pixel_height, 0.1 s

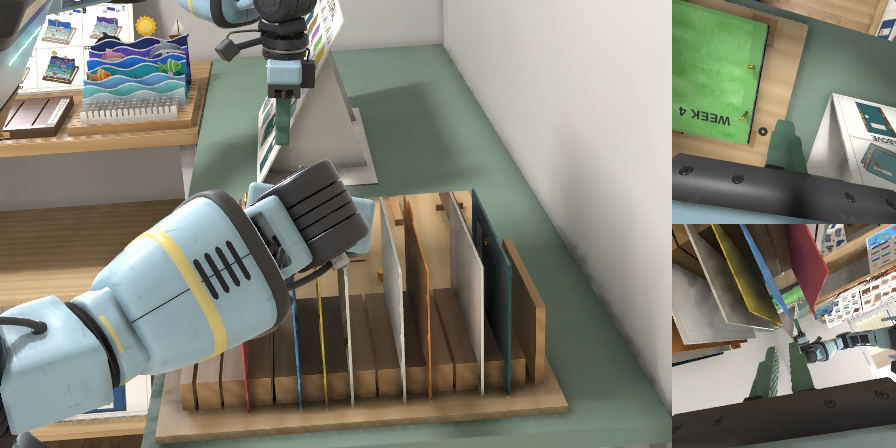R -52 415 1015, -7 39 92, -98 -21 1, 14. L -106 510 1574, -9 100 -1, -6 0 100, 0. Base. Camera 628, -2 38 92, 100 5 0

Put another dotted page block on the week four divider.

R327245193486495489500 L281135119500500500501 B500500500
